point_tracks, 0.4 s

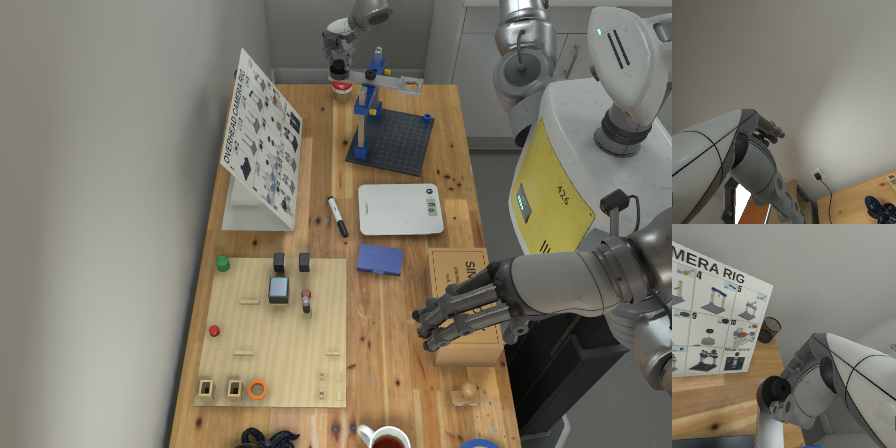R 8 -433 1529, 6 60 80, -76 -50 42, 20, tips 14 25 134, 17 76 136, 7 47 80, -11 43 71. L 147 110 624, -48 61 64, 86 17 48, 104, tips 9 10 133, 25 -112 135, 6 -113 135, -11 -113 131. Base. Camera 1229, 0 -59 -81
0: (335.7, 22.6, 1.433)
1: (343.9, 64.7, 1.521)
2: (332.5, 59.1, 1.538)
3: (0.014, 0.025, 0.134)
4: (0.017, 0.076, 0.136)
5: (0.007, 0.047, 0.080)
6: (-0.011, 0.043, 0.071)
10: (547.6, 262.3, 0.548)
11: (509.7, 328.1, 0.654)
12: (425.2, 318.8, 0.595)
13: (0.009, 0.010, 0.133)
14: (0.025, -0.112, 0.135)
15: (0.006, -0.113, 0.135)
16: (-0.011, -0.113, 0.131)
base: (0.000, 0.000, 0.000)

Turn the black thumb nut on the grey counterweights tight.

0: (335.6, 21.6, 1.435)
1: (343.8, 63.5, 1.523)
2: (331.1, 58.8, 1.538)
3: (0.014, 0.026, 0.134)
10: (546.0, 262.6, 0.548)
11: (508.4, 328.3, 0.655)
12: (423.9, 319.1, 0.595)
